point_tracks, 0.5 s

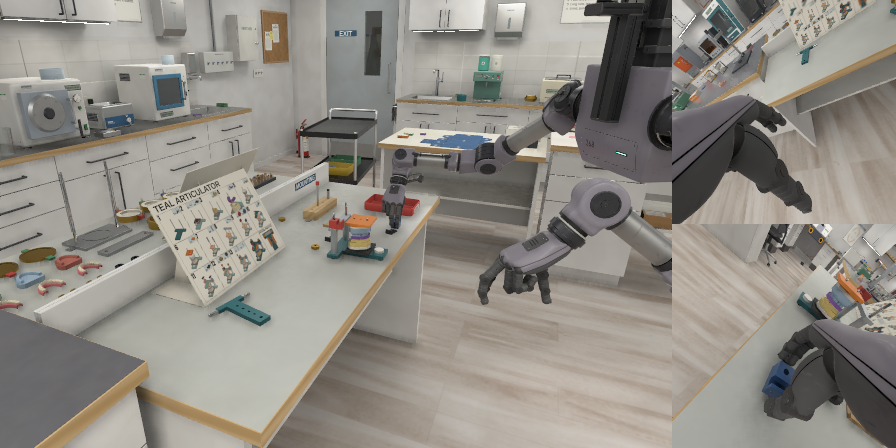R 233 -12 1718, 0 93 37, -35 35 -87, 58, tips 15 10 124, 24 83 125, 5 83 125, -11 40 66, -27 37 59. L 334 135 839, 0 93 37, 100 3 -7, 96, tips 15 10 124, 26 -103 125, 5 -104 125, -11 -40 66, -27 -37 59. Base. Camera 650, 0 -93 -37
0: (397.6, 189.8, 1.674)
1: (398.3, 216.5, 1.752)
2: (393.7, 223.4, 1.684)
3: (0.015, 0.010, 0.124)
4: (0.024, 0.083, 0.125)
5: (0.005, 0.083, 0.125)
6: (-0.011, 0.040, 0.066)
7: (-0.027, 0.037, 0.059)
10: (524.5, 236.3, 0.794)
11: (546.2, 296.7, 0.835)
12: (482.4, 294.0, 0.843)
13: (0.015, 0.010, 0.124)
14: (0.026, -0.103, 0.125)
15: (0.005, -0.104, 0.125)
16: (-0.011, -0.040, 0.066)
17: (-0.027, -0.037, 0.059)
base: (0.000, 0.000, 0.000)

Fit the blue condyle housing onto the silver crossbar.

0: (397.6, 189.9, 1.674)
1: (397.7, 217.3, 1.744)
2: (394.1, 222.7, 1.692)
3: (0.015, 0.021, 0.124)
4: (0.023, 0.073, 0.125)
5: (0.005, 0.072, 0.125)
7: (-0.027, 0.037, 0.060)
10: (524.5, 236.3, 0.795)
11: (546.2, 296.7, 0.835)
12: (482.4, 294.0, 0.843)
15: (0.005, -0.105, 0.125)
17: (-0.027, -0.038, 0.059)
